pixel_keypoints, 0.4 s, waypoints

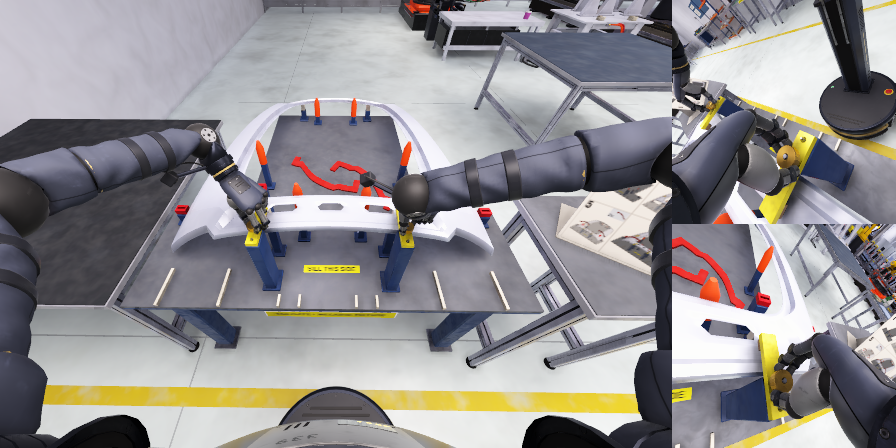R 182 5 631, 0 64 77, 59 -62 52, 24, tips 13 27 124, 25 65 126, 5 68 125, -10 41 57, -21 40 52. L -215 1 634, 0 65 76, -82 -44 37, 24, tips 17 -26 124, 23 -66 125, 5 -65 125, -10 -41 57, -22 -41 52. Base. Head 0 50. Camera 775, 0 -64 -77

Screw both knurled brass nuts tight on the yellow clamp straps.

R581450498566506506573497491t506538483i496479492m500481492r499501499l500502499 L403447498414495495420504501t502462483i498518494m500518492r500498499l500500499 B500500500
